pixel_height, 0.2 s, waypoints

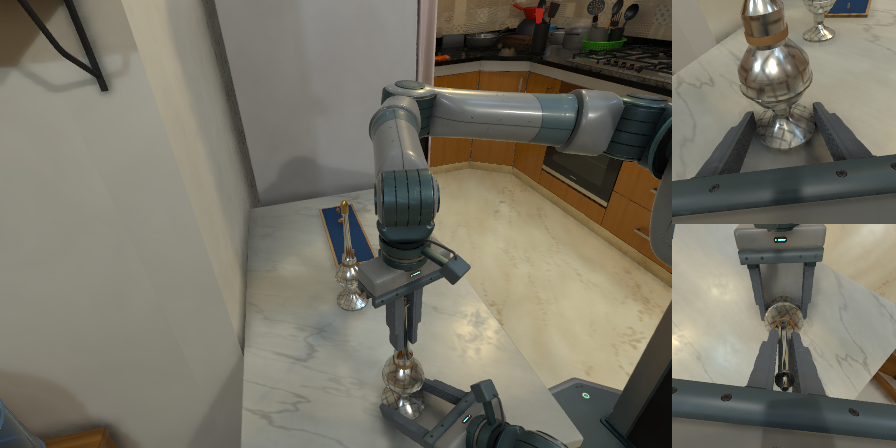R 66 490 411, 0 100 0, -89 0 -46, 16. L 69 650 408, -55 46 70, 79 0 62, 78. Base. Camera 667, -5 54 84, 100 9 0

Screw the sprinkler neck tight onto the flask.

R402336176500501500520 L403396017500499500490 B500500500
